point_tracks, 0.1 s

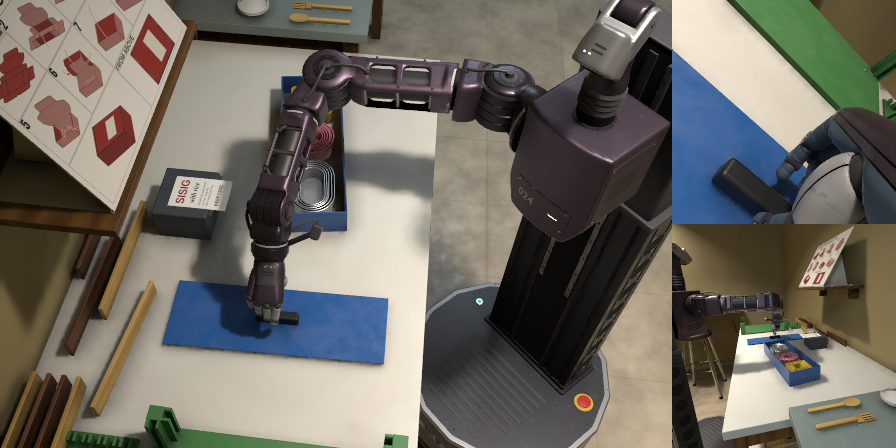R -107 157 1332, -1 60 80, -10 79 -60, 17, tips 12 19 104, 13 60 105, 5 37 62, -8 34 56, -18 33 50. Base. Camera 1196, 0 -61 -79
0: (271.4, 273.8, 1.236)
1: (277.2, 301.5, 1.343)
2: (274.1, 319.3, 1.321)
3: (0.012, 0.019, 0.104)
4: (0.013, 0.060, 0.105)
5: (0.005, 0.037, 0.062)
6: (-0.008, 0.034, 0.056)
7: (-0.018, 0.033, 0.050)
base: (0.000, 0.000, 0.000)

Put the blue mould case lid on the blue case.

0: (271.6, 276.1, 1.244)
1: (277.4, 303.9, 1.350)
2: (274.3, 321.7, 1.327)
3: (0.013, 0.018, 0.105)
6: (-0.009, 0.034, 0.056)
7: (-0.018, 0.033, 0.051)
